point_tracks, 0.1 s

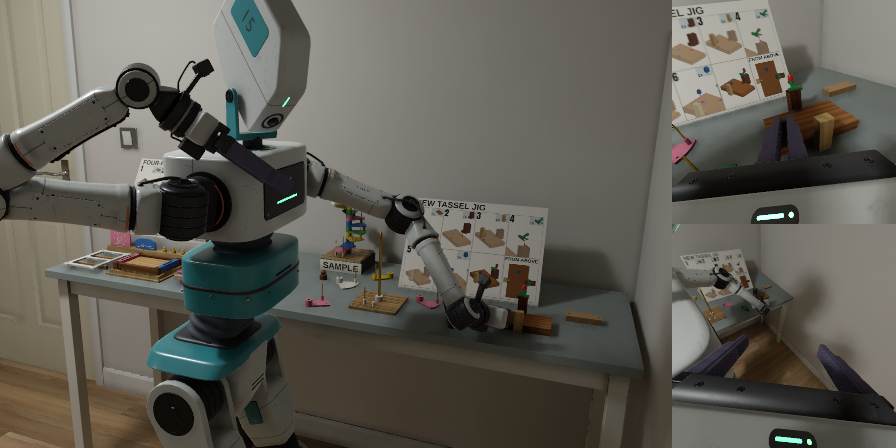R -109 -76 1011, 74 52 42, 37 20 -91, 128. L 447 237 1593, 58 10 81, 79 16 -59, 10. Base. Camera 1435, 1 -97 -24
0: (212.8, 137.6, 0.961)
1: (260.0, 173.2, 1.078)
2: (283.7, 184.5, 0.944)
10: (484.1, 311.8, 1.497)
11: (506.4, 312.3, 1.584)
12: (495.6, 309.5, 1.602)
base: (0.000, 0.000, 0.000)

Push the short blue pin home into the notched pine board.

0: (215.5, 137.3, 0.962)
1: (262.1, 173.2, 1.079)
2: (286.2, 184.4, 0.945)
10: (483.8, 315.1, 1.500)
11: (504.2, 316.6, 1.591)
12: (497.1, 314.6, 1.603)
